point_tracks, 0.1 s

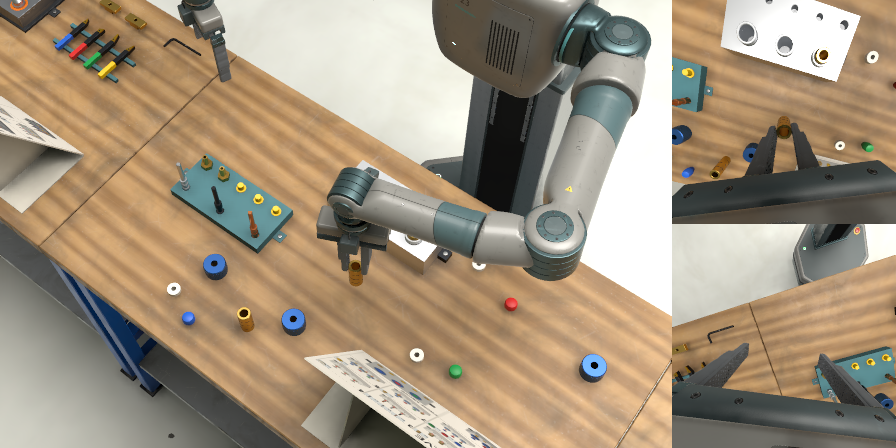R -269 -370 1986, 4 50 86, 45 76 -46, 128. L 38 80 1772, 4 51 86, 97 19 -15, 27. Base. Camera 1701, -4 -50 -86
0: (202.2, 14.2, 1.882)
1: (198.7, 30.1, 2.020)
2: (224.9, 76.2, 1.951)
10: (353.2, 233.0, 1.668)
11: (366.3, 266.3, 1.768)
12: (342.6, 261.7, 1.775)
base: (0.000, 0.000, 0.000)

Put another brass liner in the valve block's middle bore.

0: (202.1, 14.4, 1.882)
1: (198.5, 30.2, 2.020)
2: (224.8, 76.3, 1.952)
10: (366.8, 191.6, 1.669)
11: (376.3, 228.0, 1.768)
12: (359.1, 220.8, 1.777)
